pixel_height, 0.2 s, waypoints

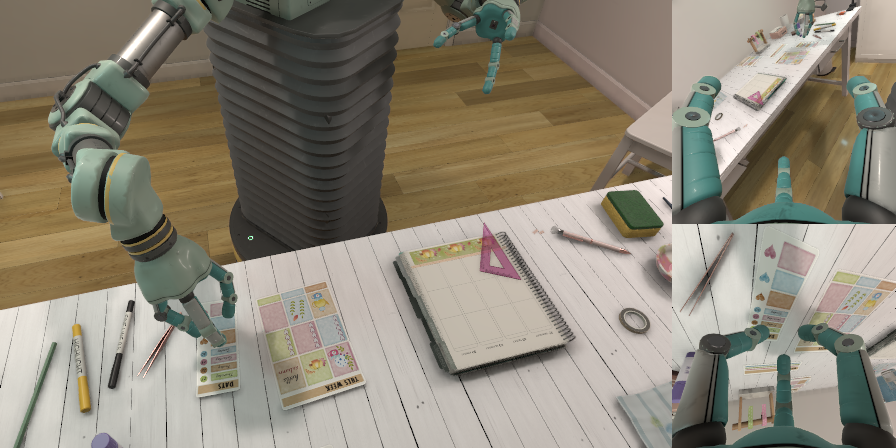R -167 564 317, 32 93 -19, 95 -32 3, 39, tips 0 -28 147, 24 14 147, -24 14 147. L 284 431 839, -46 29 -84, -89 -12 44, 142, tips 0 82 147, 71 -41 147, -71 -41 147. Camera 632, 1 74 67, 100 -1 0

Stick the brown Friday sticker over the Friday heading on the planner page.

R215347049510524516501i500500500m500500500 L477054201500500500500
